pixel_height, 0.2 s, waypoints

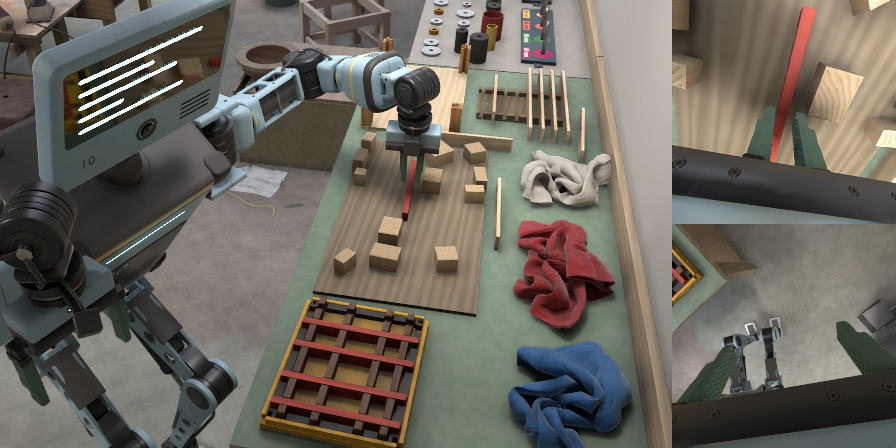R -308 658 566, 0 100 0, -60 0 -80, 110. L 157 873 1265, 0 100 -1, 98 0 -18, 20. Base. Camera 930, 0 62 78, 100 1 0

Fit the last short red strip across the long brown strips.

L409181042500500500500 B500500500
